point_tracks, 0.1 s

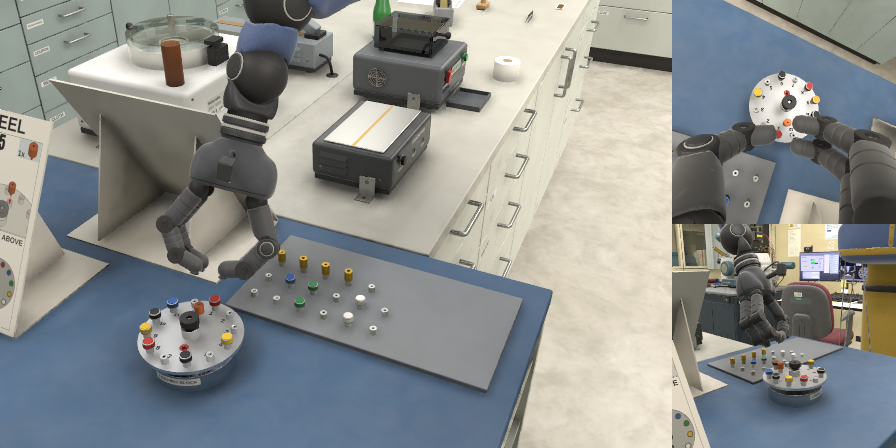R -163 64 906, -24 97 10, -97 -25 5, 17, tips 0 -20 158, 15 19 160, -15 19 161. Base. Camera 659, 0 -84 -55
0: (230.7, 182.5, 0.894)
1: (223.0, 275.6, 0.905)
2: (196.1, 268.5, 0.907)
3: (0.000, -0.020, 0.158)
4: (0.015, 0.019, 0.160)
5: (-0.015, 0.019, 0.161)
base: (0.000, 0.000, 0.000)

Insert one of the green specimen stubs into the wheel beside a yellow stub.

0: (222.6, 180.4, 0.877)
1: (222.9, 272.9, 0.904)
2: (195.6, 267.2, 0.906)
3: (0.000, -0.020, 0.159)
4: (0.015, 0.018, 0.160)
